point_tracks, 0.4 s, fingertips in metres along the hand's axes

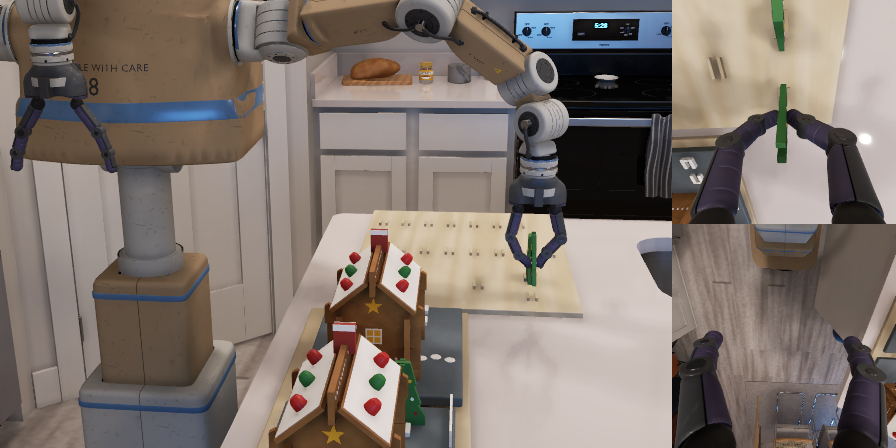R -405 -91 1342, 2 95 31, 99 3 -13, 126, tips 0 -74 146, 0 74 147. L 332 60 1513, 2 95 30, 99 3 -14, 2, tips 0 9 145, 0 -9 146. Base. Camera 604, -2 -95 -30
0: (54.0, 80.9, 1.305)
1: (16.5, 160.8, 1.352)
2: (110.0, 162.4, 1.333)
3 thumb: (0.000, -0.074, 0.146)
4 index: (0.000, 0.074, 0.147)
10: (536.5, 189.5, 1.477)
11: (539.7, 258.7, 1.511)
12: (526.2, 258.3, 1.514)
13 thumb: (0.000, 0.009, 0.145)
14 index: (0.000, -0.009, 0.146)
base: (0.000, 0.000, 0.000)

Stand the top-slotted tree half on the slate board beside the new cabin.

0: (53.7, 80.8, 1.306)
1: (16.3, 160.8, 1.352)
2: (109.8, 162.3, 1.333)
10: (520.9, 160.4, 1.449)
11: (526.9, 231.4, 1.483)
12: (514.5, 231.6, 1.486)
13 thumb: (0.000, 0.001, 0.142)
14 index: (0.000, 0.002, 0.141)
